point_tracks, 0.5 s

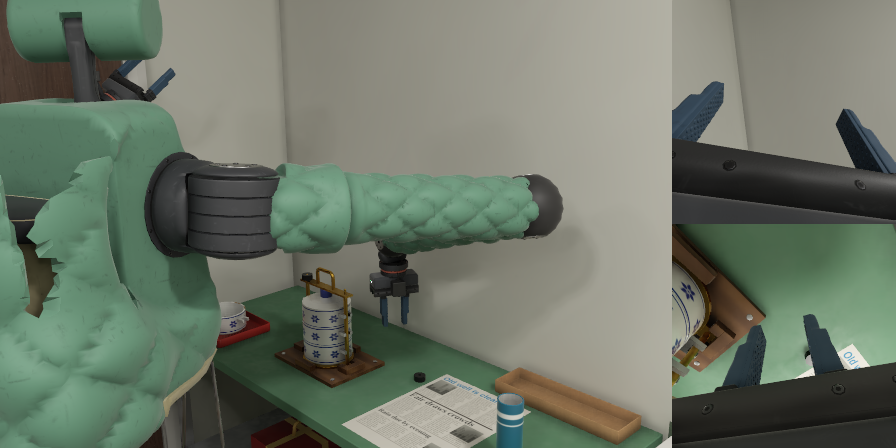R 144 235 1799, 4 96 27, 98 -9 19, 38. L -439 -382 1766, 63 -73 29, 74 45 -50, 110. Camera 819, -3 -96 -27
0: (392.8, 272.6, 1.767)
1: (382.2, 320.1, 1.794)
2: (404.9, 317.3, 1.805)
10: (117.6, 98.4, 1.732)
11: (170.0, 74.1, 1.734)
12: (136.6, 55.9, 1.799)

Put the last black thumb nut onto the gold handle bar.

0: (415.8, 301.3, 1.684)
1: (405.9, 352.2, 1.702)
2: (425.8, 346.0, 1.730)
10: (118.1, 98.3, 1.731)
11: (170.4, 73.9, 1.733)
12: (137.0, 55.8, 1.798)
